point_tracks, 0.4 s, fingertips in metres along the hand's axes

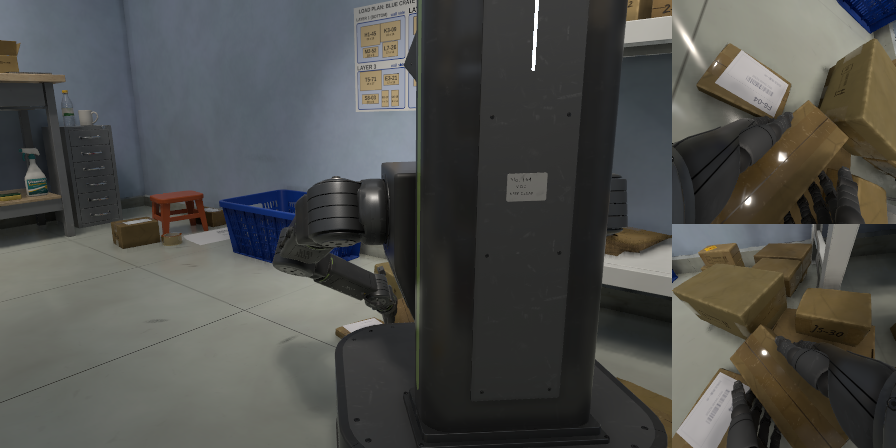R 203 243 1426, -60 63 49, 77 27 58, 22, tips 54 77 72, 27 108 93, 5 115 98, -17 108 94, -38 90 83. L 209 257 1439, 87 17 47, 46 -65 -61, 21, tips 54 -77 72, 26 -107 93, 5 -113 100, -17 -107 95, -38 -92 81. Base. Camera 673, -3 -97 -22
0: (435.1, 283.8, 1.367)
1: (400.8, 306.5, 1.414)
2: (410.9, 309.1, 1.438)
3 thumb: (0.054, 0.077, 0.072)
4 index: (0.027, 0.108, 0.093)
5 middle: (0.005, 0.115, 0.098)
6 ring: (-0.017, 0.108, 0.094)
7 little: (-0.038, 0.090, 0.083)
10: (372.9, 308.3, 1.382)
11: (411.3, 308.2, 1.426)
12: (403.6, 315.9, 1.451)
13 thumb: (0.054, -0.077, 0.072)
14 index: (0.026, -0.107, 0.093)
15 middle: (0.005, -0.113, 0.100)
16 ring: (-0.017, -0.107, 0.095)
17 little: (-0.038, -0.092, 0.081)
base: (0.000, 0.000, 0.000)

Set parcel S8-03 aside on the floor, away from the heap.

0: (432.1, 277.7, 1.359)
1: (398.0, 300.7, 1.407)
2: (406.8, 303.2, 1.428)
3 thumb: (0.054, 0.076, 0.072)
4 index: (0.026, 0.104, 0.095)
5 middle: (0.005, 0.110, 0.102)
6 ring: (-0.017, 0.103, 0.097)
7 little: (-0.037, 0.087, 0.083)
10: (371.2, 301.9, 1.375)
11: (410.3, 301.4, 1.417)
12: (402.7, 309.3, 1.443)
13 thumb: (0.057, -0.074, 0.073)
14 index: (0.026, -0.104, 0.095)
15 middle: (0.005, -0.112, 0.099)
16 ring: (-0.017, -0.105, 0.095)
17 little: (-0.037, -0.088, 0.083)
